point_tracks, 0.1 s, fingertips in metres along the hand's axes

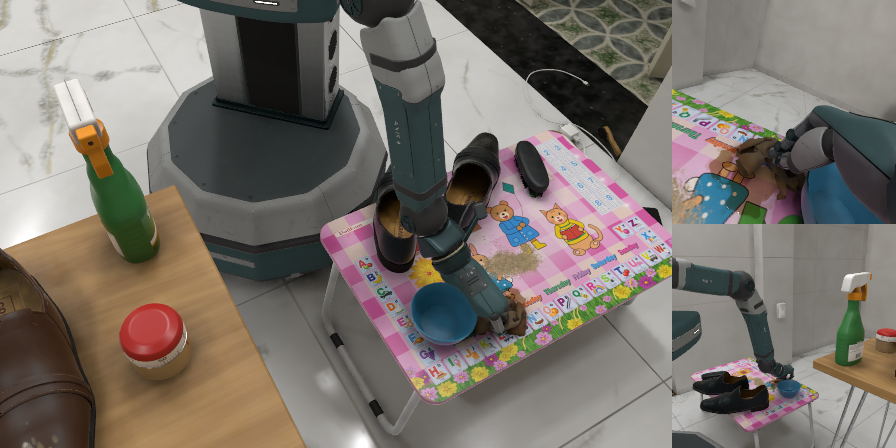R 276 163 1002, 40 58 70, 36 61 -71, 0, tips 13 41 125, 25 45 124, 4 50 125. Camera 1202, 0 -60 -80
0: (481.1, 282.8, 0.917)
1: (494.0, 314.8, 1.009)
2: (500.5, 323.3, 0.995)
3 thumb: (0.013, 0.041, 0.125)
4 index: (0.025, 0.045, 0.124)
5 middle: (0.004, 0.050, 0.125)

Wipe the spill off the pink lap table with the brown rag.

0: (470.4, 272.1, 0.929)
1: (484.0, 304.5, 1.021)
2: (490.4, 312.7, 1.007)
3 thumb: (0.017, 0.063, 0.115)
4 index: (0.020, 0.036, 0.120)
5 middle: (0.005, 0.044, 0.122)
